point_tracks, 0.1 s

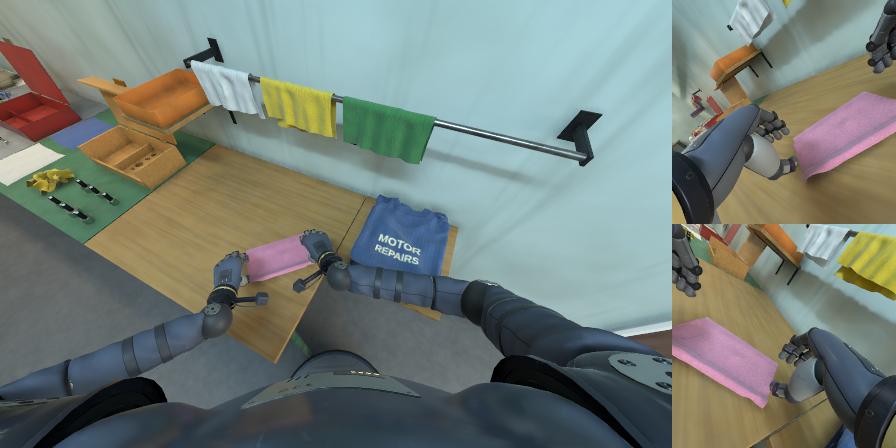R -93 86 746, -26 24 93, -39 -91 12, 38, tips 15 20 124, 21 73 125, 4 73 125, -13 74 122, -27 76 109. L -283 142 705, -3 17 99, 23 96 -16, 38, tips 15 -20 124, 21 -73 126, 4 -73 125, -13 -74 122, -28 -76 109. Base. Head -3 54. Camera 1554, 0 -58 -81
0: (313.3, 243.1, 0.634)
1: (310.4, 256.8, 0.742)
2: (303.8, 240.7, 0.749)
3: (0.015, 0.020, 0.124)
4: (0.021, 0.073, 0.125)
5: (0.004, 0.073, 0.125)
6: (-0.013, 0.074, 0.122)
7: (-0.027, 0.076, 0.109)
10: (228.4, 269.4, 0.587)
11: (246.7, 277.1, 0.701)
12: (243.7, 258.9, 0.710)
13: (0.015, -0.020, 0.124)
14: (0.021, -0.073, 0.126)
15: (0.004, -0.073, 0.125)
16: (-0.013, -0.074, 0.122)
17: (-0.028, -0.076, 0.109)
base: (0.000, 0.000, 0.000)
head: (-0.049, 0.951)

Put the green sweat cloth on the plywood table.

0: (316.5, 235.3, 0.600)
1: (313.5, 251.3, 0.708)
2: (307.1, 234.3, 0.716)
4: (0.021, 0.072, 0.125)
10: (225.8, 259.2, 0.558)
11: (245.4, 270.1, 0.670)
12: (243.1, 251.1, 0.681)
16: (-0.012, -0.073, 0.122)
17: (-0.028, -0.075, 0.109)
head: (-0.048, 0.951)
